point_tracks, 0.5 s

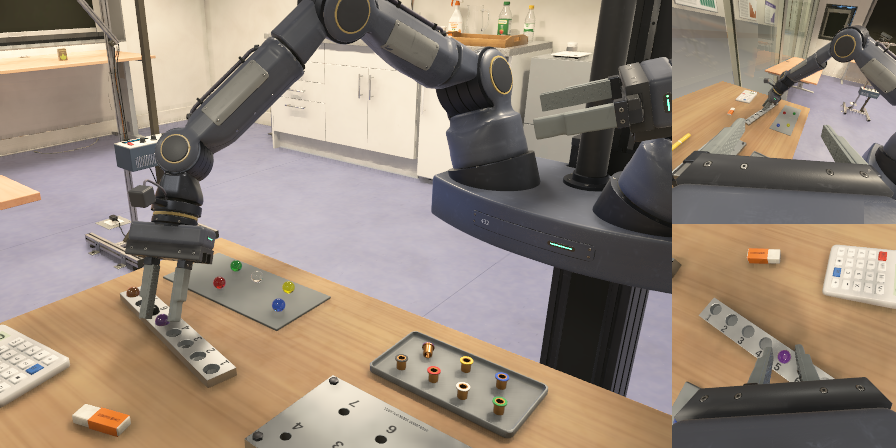R -242 121 816, -11 98 -16, -98 -8 19, 31. L 231 -120 638, -89 13 43, 35 -39 85, 110. Camera 447, 0 -93 -37
0: (173.1, 225.4, 0.836)
1: (177.0, 312.5, 0.811)
2: (142.9, 308.7, 0.821)
10: (675.5, 86.6, 0.586)
11: (551.0, 98.8, 0.693)
12: (545.9, 127.2, 0.582)

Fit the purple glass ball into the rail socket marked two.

0: (173.2, 225.4, 0.836)
1: (166.6, 311.3, 0.814)
2: (153.2, 309.8, 0.818)
10: (675.5, 86.6, 0.586)
11: (551.0, 98.8, 0.693)
12: (545.9, 127.1, 0.582)
